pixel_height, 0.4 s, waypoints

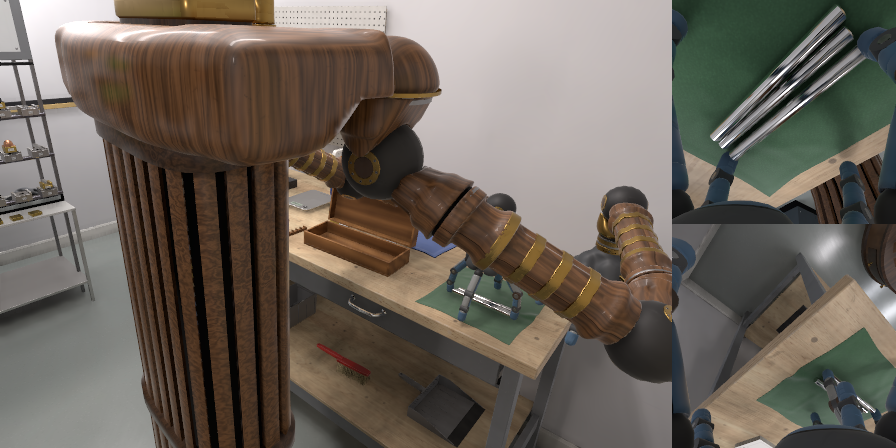R 610 599 865, 0 100 0, -73 0 68, 195, tips 0 -110 179, 146 0 157, 0 109 179, -146 0 157. L 440 700 1087, -1 100 0, 74 1 -67, 173, tips 0 97 180, 115 0 177, 0 -96 180, -116 0 177. Base. Camera 724, 1 40 92, 100 -3 0

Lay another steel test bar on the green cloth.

R588317125t500500500i500500501m500500500r500500501 L480300018500500499485t500466501m500550498r500500500 B500500500
